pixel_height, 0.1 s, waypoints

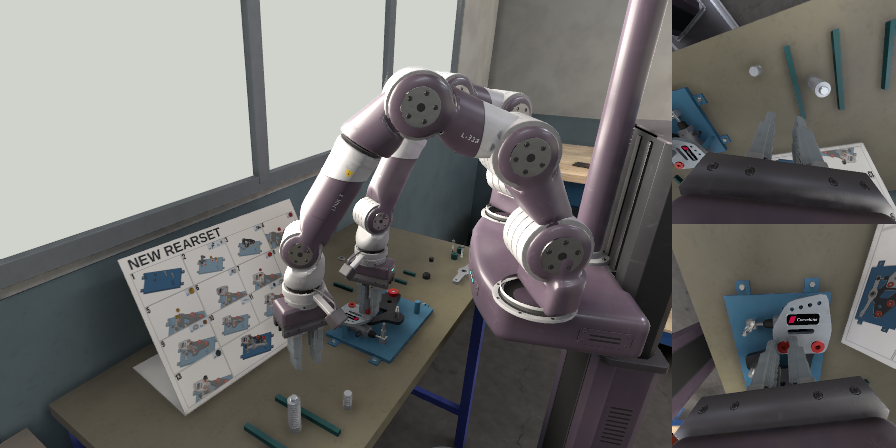R 76 553 820, 0 100 0, -90 0 44, 17. L -52 522 619, 0 100 0, -88 0 -48, 27. Base. Camera 623, 0 39 92, 100 0 0

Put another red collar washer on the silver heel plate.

R368307069500500500510 L304356101 B499500500
